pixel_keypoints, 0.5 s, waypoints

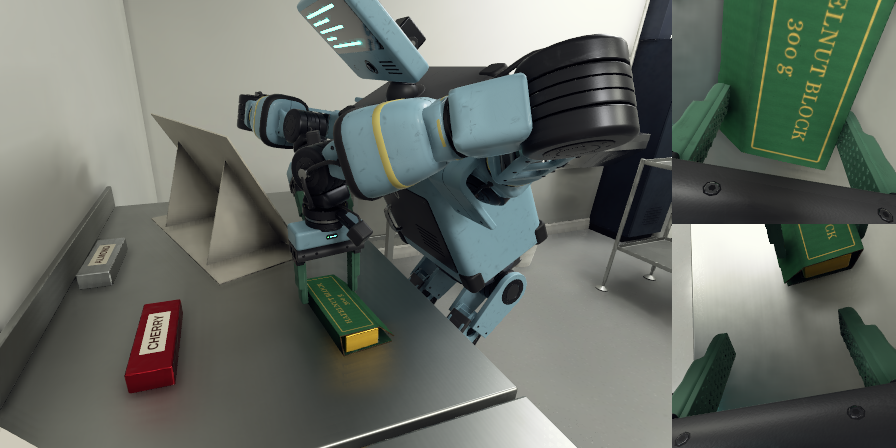R -13 -8 732, 25 92 -30, -93 14 -35, 78. L -13 107 636, 3 91 40, -92 18 -35, 77. Base. Camera 371, 1 -93 -38

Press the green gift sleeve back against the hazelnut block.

R478411500515487500468497500 L488504505465612506515591502 B500500500
